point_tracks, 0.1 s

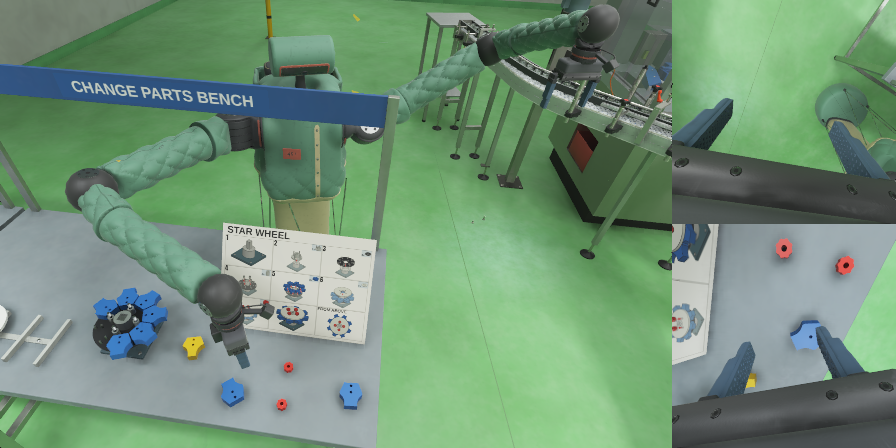R -227 298 928, 4 74 68, 38 62 -69, 70. L 657 -350 1122, -3 75 66, -99 7 -12, 110. Base. Camera 970, 3 -75 -66
0: (229.0, 319.3, 0.847)
1: (236.3, 332.5, 0.959)
2: (244.2, 364.2, 0.897)
10: (581.3, 59.0, 1.042)
11: (541.9, 102.5, 1.114)
12: (583.2, 101.2, 1.130)
base: (0.000, 0.000, 0.000)

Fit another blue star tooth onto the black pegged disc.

0: (251.1, 326.3, 0.847)
1: (258.0, 338.2, 0.960)
2: (264.6, 371.2, 0.896)
10: (581.2, 59.0, 1.043)
11: (541.8, 102.5, 1.114)
12: (583.1, 101.1, 1.130)
base: (0.000, 0.000, -0.001)
